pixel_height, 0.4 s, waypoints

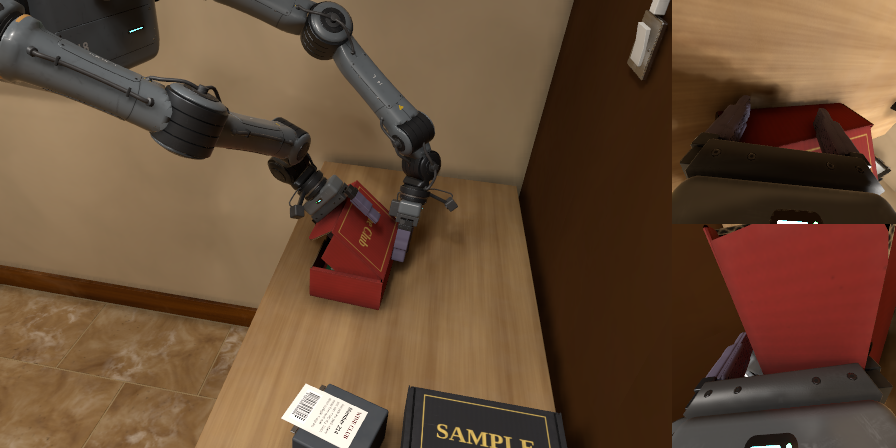R 78 672 957, 75 63 -22, -60 78 17, 94. L 184 753 987, -16 91 -38, -24 -41 -88, 90. Base. Camera 797, 2 57 82, 100 -4 0

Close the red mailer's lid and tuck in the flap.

R336205173508501526500 L399250043500501501500 B500500500
